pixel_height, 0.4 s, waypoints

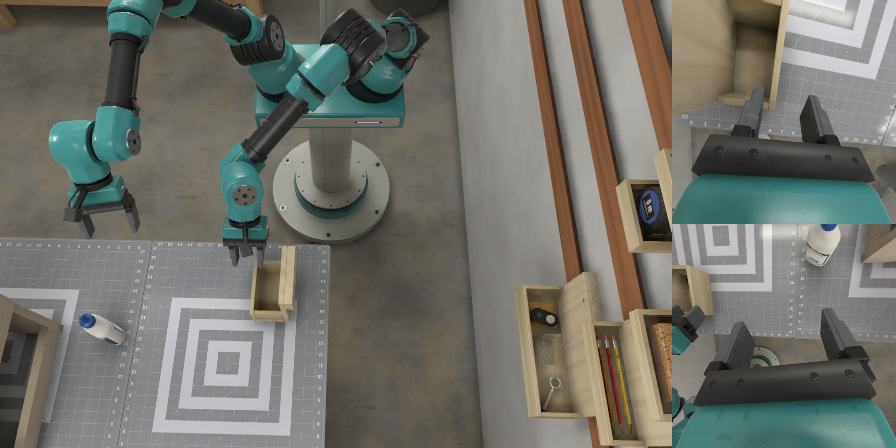R -460 1004 425, 9 84 -54, -99 1 -15, 83. L -199 1148 408, -2 84 -54, -100 0 3, 47. Camera 1253, 0 92 39, 100 0 0

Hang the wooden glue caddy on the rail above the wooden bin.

R111226249 L250283075500501499500
